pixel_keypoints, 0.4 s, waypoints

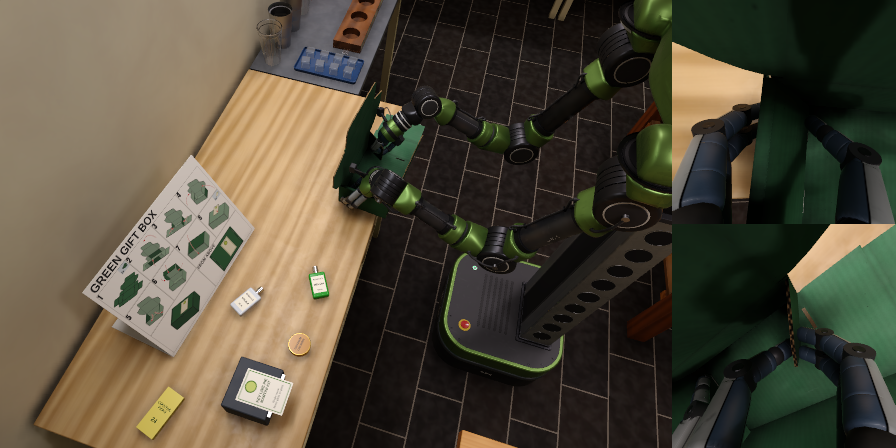R 131 -233 1533, -33 40 86, 78 -40 48, 0, tips 0 6 141, 12 21 145, -12 22 145. L 44 -89 1458, -54 27 80, 39 -76 52, 39, tips 0 32 146, 12 -24 147, -12 -24 147. Base. Camera 2089, 3 -52 -85

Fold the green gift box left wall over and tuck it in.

R556360502537393502542390502t500514491i500489497m500484496 L536438502515450500510467503t500500500i500508500m500508500
